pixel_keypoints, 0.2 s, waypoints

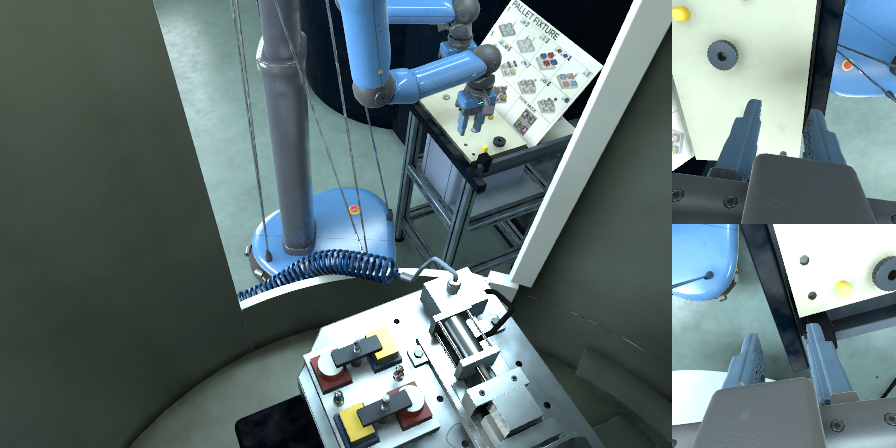R 379 -273 1491, 1 63 78, 96 -23 18, 39. L 352 -436 1587, 1 63 77, -97 20 -15, 39. Base. Camera 1252, 0 -63 -78

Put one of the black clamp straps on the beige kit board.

R631309401611369407633363407 L626214428608274433628271431 B500501501
